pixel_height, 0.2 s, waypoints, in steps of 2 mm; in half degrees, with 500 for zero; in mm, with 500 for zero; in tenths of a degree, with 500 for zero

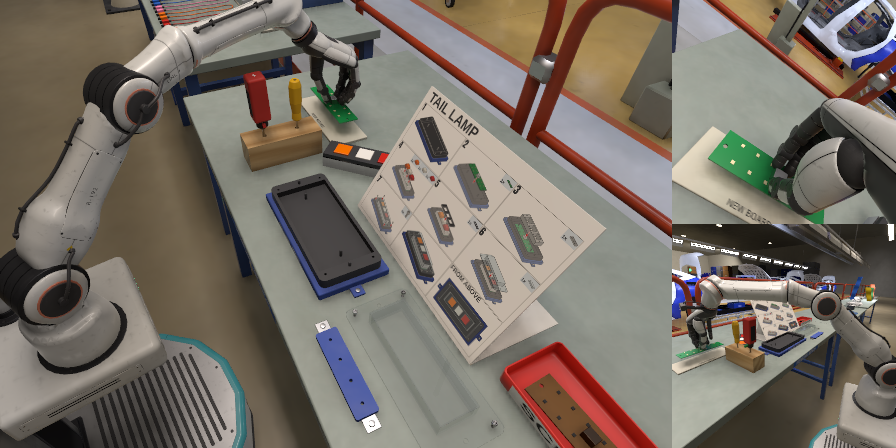R -8 608 1088, 0 100 0, 91 0 42, 11, tips 21 51 176, 30 83 178, 6 84 178, -17 78 172, -39 80 155. Base. Camera 1533, 0 72 70, 100 0 0

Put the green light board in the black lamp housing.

R333081486500500500489t501511497i500493498m500496499r500500500l500500500 B500500500
